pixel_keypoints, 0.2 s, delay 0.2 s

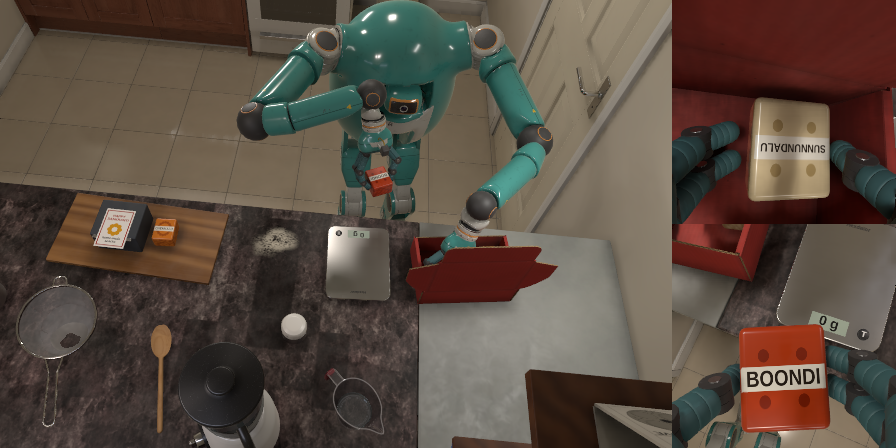R 111 -118 1443, 11 82 56, -94 27 -21, 51, tips 0 -35 145, 12 34 147, -12 34 147. L 272 149 1429, -34 82 45, -92 -18 -36, 64, tips 0 41 145, 12 -40 146, -12 -39 147. Base. Camera 1317, 4 -53 -85

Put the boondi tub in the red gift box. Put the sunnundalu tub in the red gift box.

R538370500551428499531436501t500512498i500490498m500491498 L630505455593560456625568459t500507500i500493500m500490500 B500500500
